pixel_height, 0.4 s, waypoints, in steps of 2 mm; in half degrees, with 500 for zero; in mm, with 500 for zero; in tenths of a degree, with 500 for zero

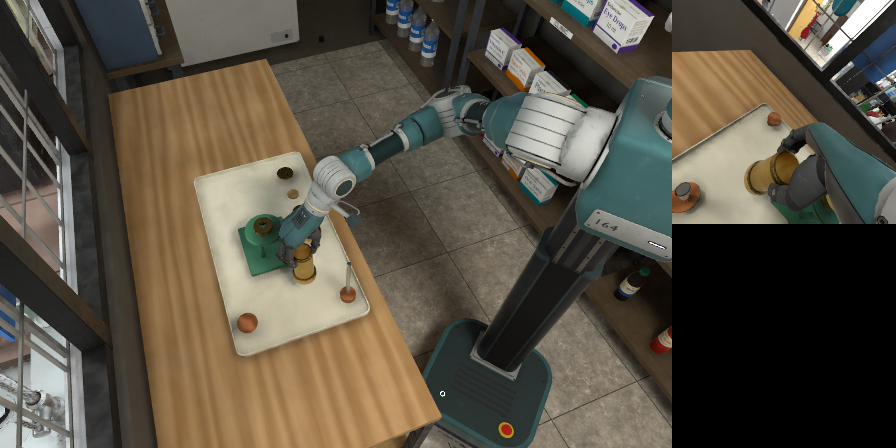R -87 937 599, 0 100 0, -83 0 -56, 42, tips 15 18 124, 24 74 125, 6 75 125, -10 42 56, -22 42 51. Base. Camera 1861, -1 81 59, 100 1 0

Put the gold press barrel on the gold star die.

R267209503500449500485t503529492i498485496m500485496r500500500l501499501 B500500500
